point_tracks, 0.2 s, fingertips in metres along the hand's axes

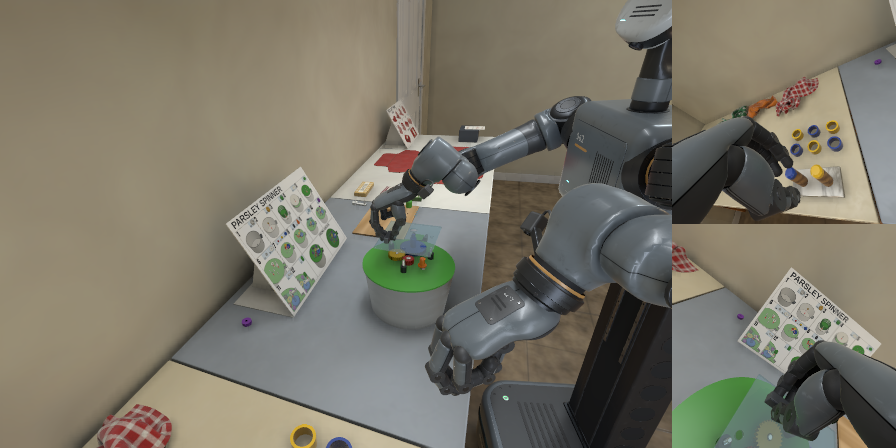R 126 26 885, 7 88 46, -91 -13 39, 5, tips 16 35 123, 24 57 124, 6 57 124, -13 42 56. L 158 178 436, 8 87 48, 99 -13 7, 23, tips 16 -27 124, 25 -67 125, 6 -67 125, -13 -40 66. Base. Camera 662, -7 -88 -47
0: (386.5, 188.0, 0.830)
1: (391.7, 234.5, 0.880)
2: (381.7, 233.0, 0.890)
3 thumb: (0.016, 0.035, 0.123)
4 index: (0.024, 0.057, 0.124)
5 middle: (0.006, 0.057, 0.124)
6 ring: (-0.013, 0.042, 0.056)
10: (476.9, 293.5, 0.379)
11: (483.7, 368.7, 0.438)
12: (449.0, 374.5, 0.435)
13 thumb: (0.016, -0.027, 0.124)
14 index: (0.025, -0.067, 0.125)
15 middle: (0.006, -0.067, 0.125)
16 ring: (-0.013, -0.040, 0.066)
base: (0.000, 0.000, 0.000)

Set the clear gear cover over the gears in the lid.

0: (387.5, 190.9, 0.831)
1: (391.0, 236.8, 0.884)
2: (383.1, 235.4, 0.892)
3 thumb: (0.023, 0.075, 0.099)
4 index: (0.022, 0.034, 0.113)
5 middle: (0.006, 0.037, 0.112)
6 ring: (-0.013, 0.042, 0.057)
10: (477.1, 293.7, 0.379)
11: (483.9, 368.9, 0.438)
12: (449.1, 374.7, 0.435)
13 thumb: (0.017, -0.027, 0.124)
16 ring: (-0.013, -0.041, 0.066)
